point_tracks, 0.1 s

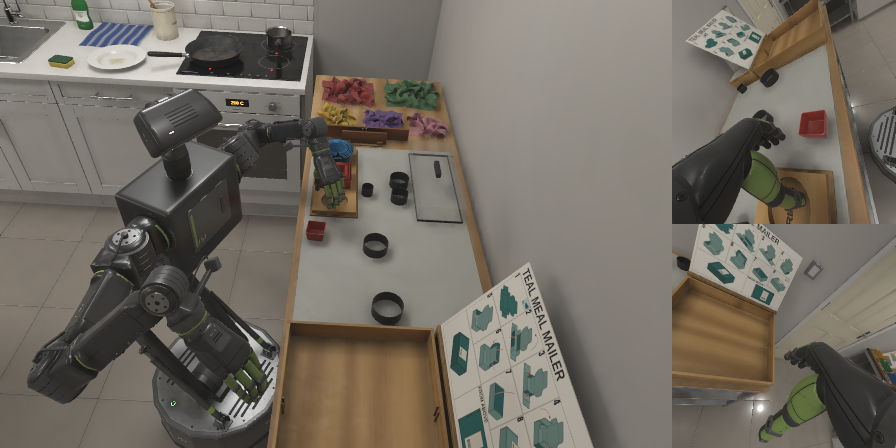R -188 274 906, -5 72 69, 90 33 -28, 96, tips 15 -12 123, 21 106 124, 4 106 125, -13 107 122, -28 104 102. L -39 -92 1603, -4 72 69, -47 -62 63, 82, tips 15 2 124, 21 -96 125, 4 -95 126, -12 -96 122, -28 -96 107. Base. Camera 1140, 5 -72 -69
0: (227.3, 333.9, 0.823)
1: (208.4, 357.6, 0.923)
2: (260.9, 383.5, 0.890)
3: (0.015, -0.012, 0.123)
4: (0.021, 0.106, 0.124)
5: (0.004, 0.106, 0.125)
6: (-0.013, 0.107, 0.122)
7: (-0.028, 0.104, 0.102)
10: (323.9, 165.7, 1.521)
11: (316.3, 186.2, 1.635)
12: (330.3, 204.3, 1.571)
13: (0.015, 0.002, 0.124)
14: (0.021, -0.096, 0.125)
15: (0.004, -0.095, 0.126)
16: (-0.012, -0.096, 0.122)
17: (-0.028, -0.096, 0.107)
base: (0.000, 0.000, 0.000)

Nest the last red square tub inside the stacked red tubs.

0: (227.4, 333.9, 0.823)
1: (208.6, 357.7, 0.923)
2: (261.0, 383.5, 0.890)
10: (321.6, 171.8, 1.505)
11: (316.4, 191.5, 1.623)
12: (325.7, 211.3, 1.553)
17: (-0.028, -0.096, 0.106)
